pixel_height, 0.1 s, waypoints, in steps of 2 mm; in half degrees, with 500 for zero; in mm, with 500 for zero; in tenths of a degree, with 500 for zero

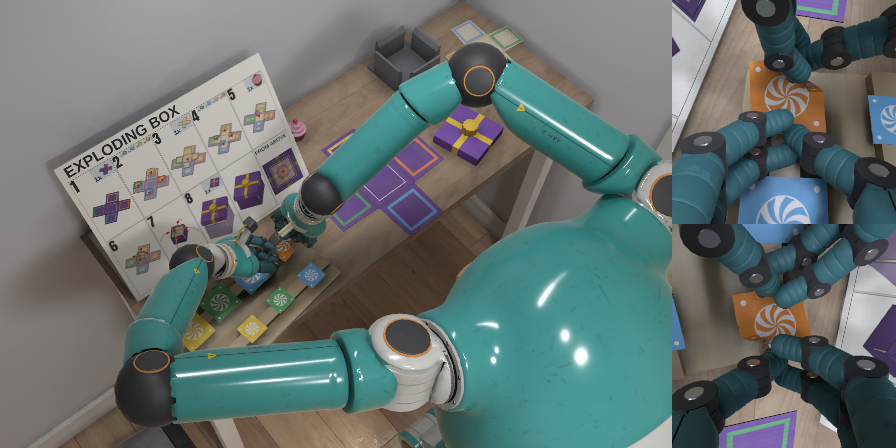R -89 1180 709, -29 92 25, -70 -38 61, 0, tips 0 -6 145, 12 0 144, -12 0 144. L -131 1202 675, 44 73 52, 75 2 -66, 0, tips 0 8 145, 12 -2 146, -12 2 140. Base. Camera 2021, 0 85 52, 100 0 0

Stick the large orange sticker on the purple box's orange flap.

R291231419500501499500t500527482i500484490m500484490 L269259401498501500500t500498499i500500500m500493506 B500500500
